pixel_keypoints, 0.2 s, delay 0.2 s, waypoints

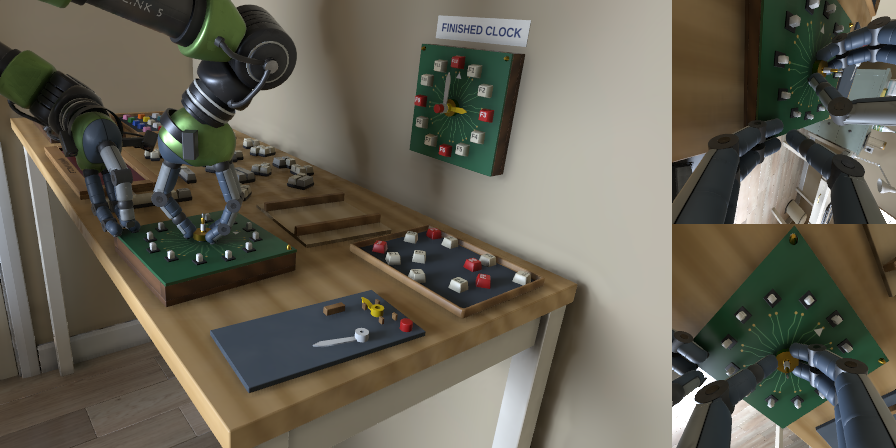R -172 6 673, -5 93 36, 100 4 4, 13, tips 0 -15 143, 12 14 145, -12 16 145. L -270 -6 672, 40 89 -22, 51 -41 -75, 4, tips 0 11 145, 12 -10 147, -12 -10 147. Base. Camera 1129, 6 -93 -37

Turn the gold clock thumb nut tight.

R364366502365499516370508490t500531481i500474487m500474486 L261379503291490496286507509t500500500i500486504m500492502 B500500500
